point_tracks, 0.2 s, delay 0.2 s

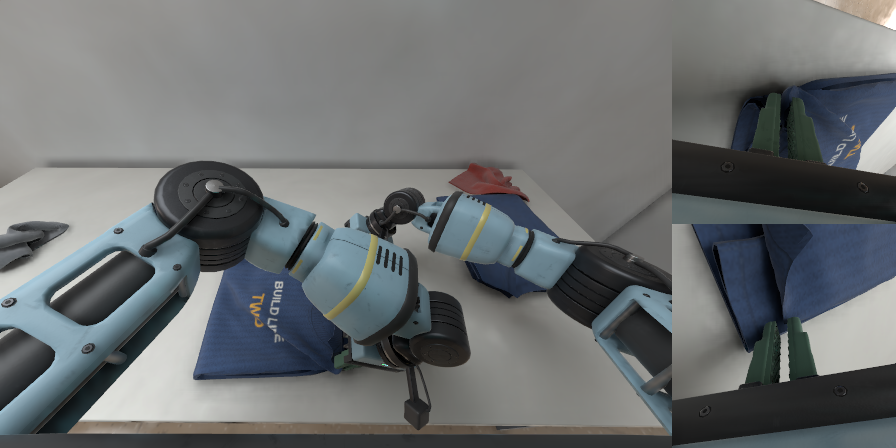R 22 80 600, -58 57 58, -81 -41 -42, 9. L 15 256 427, -57 57 59, -82 -40 -40, 9. Base. Head 0 46. Camera 1315, 0 -70 -72
0: (374.8, 228.0, 0.531)
1: (347.8, 255.6, 0.606)
2: (338.9, 251.7, 0.594)
10: (388.9, 344.1, 0.356)
11: (337.0, 359.8, 0.421)
12: (349.5, 362.2, 0.433)
base: (0.000, 0.000, 0.000)
head: (0.001, 0.798)

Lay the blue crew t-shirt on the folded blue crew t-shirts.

0: (374.8, 227.1, 0.528)
1: (349.6, 255.7, 0.606)
2: (336.8, 250.0, 0.589)
10: (389.2, 343.4, 0.354)
11: (333.9, 358.9, 0.417)
12: (352.5, 362.4, 0.434)
head: (0.001, 0.799)
